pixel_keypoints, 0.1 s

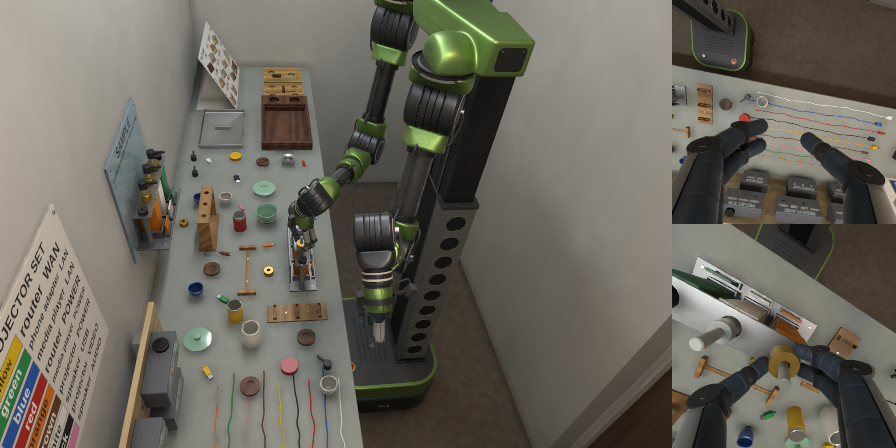R -109 60 1556, -4 74 67, 65 53 -54, 24, tips 0 -22 144, 12 18 146, -12 19 146. L 72 225 1034, -7 72 69, 20 69 -70, 36, tips 0 27 145, 12 -26 147, -12 -26 147. Base. Camera 1288, 7 -72 -69

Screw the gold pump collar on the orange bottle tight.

R465484499458521499471531501t500498500i500502500m500502500 L540605500536676498529639502t500500500i500500500m500500500 B500500500
